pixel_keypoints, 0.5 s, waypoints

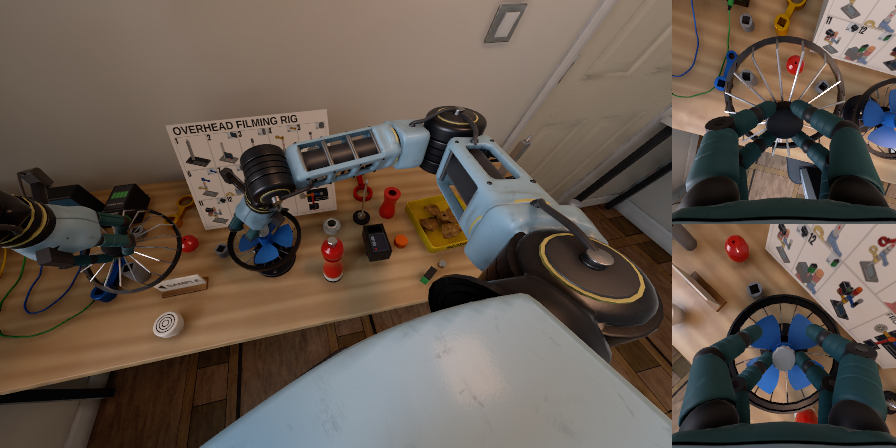R -186 -3 520, -39 31 87, 54 -69 49, 44, tips 18 -30 131, 19 31 131, -19 19 135, -19 -19 134. L -399 37 401, -17 27 95, 90 -35 26, 13, tips 20 14 129, 19 -15 130, -19 -16 130, -19 16 130. Base. Head -31 54. Camera 1386, 0 -58 -81

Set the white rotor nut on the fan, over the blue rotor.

R425468507410511509428486502t500500500i500500500m500487496r500513496 L206505499284526495271533504t498479489i500534479m500535478r500465479 B500500500
